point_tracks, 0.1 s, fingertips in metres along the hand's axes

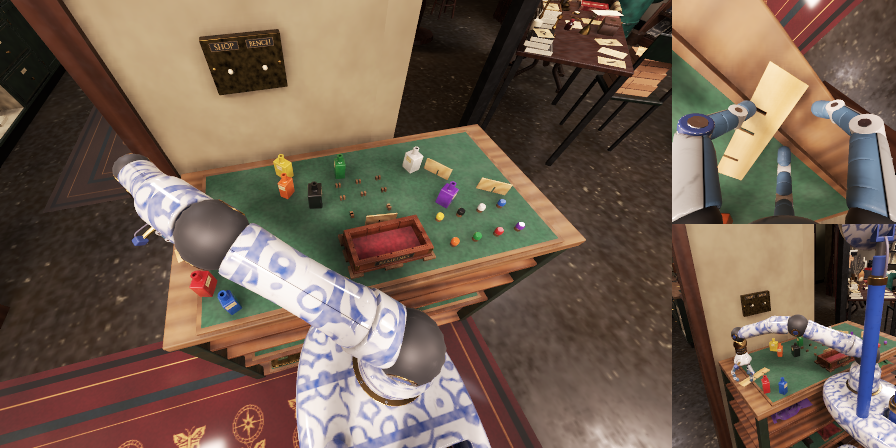R -409 43 744, 1 59 80, -55 -67 50, 71, tips 0 -44 146, 38 22 147, -37 22 146. Base. Head -15 55. Camera 662, 0 -57 -82
0: (168.3, 211.4, 0.648)
1: (194.9, 249.7, 0.721)
2: (186.1, 227.2, 0.767)
3 thumb: (0.000, -0.044, 0.146)
4 index: (0.038, 0.022, 0.147)
5 middle: (-0.037, 0.022, 0.146)
base: (0.000, 0.000, 0.000)
head: (-0.262, 0.960)

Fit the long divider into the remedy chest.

0: (167.8, 212.0, 0.648)
1: (194.6, 250.3, 0.721)
2: (185.8, 227.6, 0.767)
5 middle: (-0.038, 0.022, 0.146)
